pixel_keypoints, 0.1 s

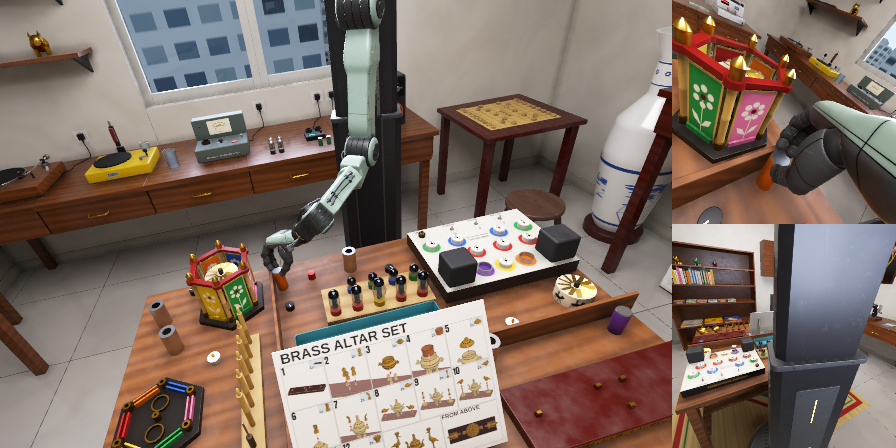R -179 141 1134, -10 85 52, -78 -38 49, 24, tips 22 40 148, 31 84 148, 8 82 150, -13 49 77. Base. Camera 818, -10 -82 -56

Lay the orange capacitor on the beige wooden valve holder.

R442518501447568504441564496t501525490i499488498m499481493r500500498 B500500500
